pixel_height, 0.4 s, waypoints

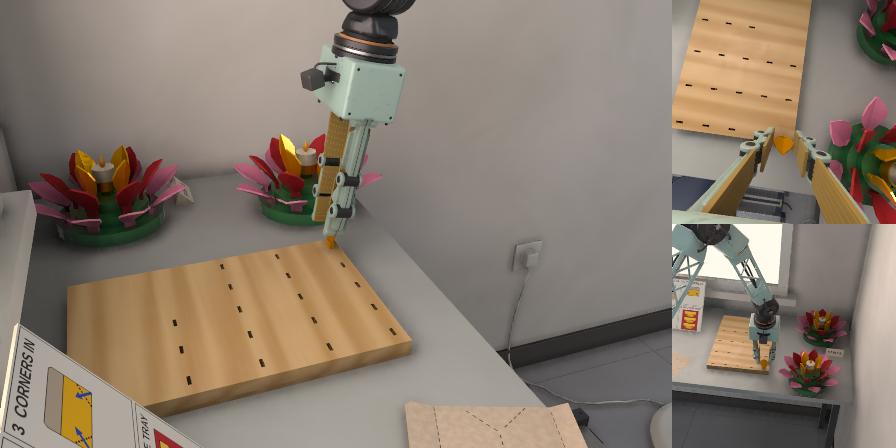R -8 424 852, -19 98 -6, -36 -1 93, 39. Base. Camera 506, 0 46 89, 100 0 0

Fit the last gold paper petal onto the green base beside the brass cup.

R328145182498494504499 B500500500
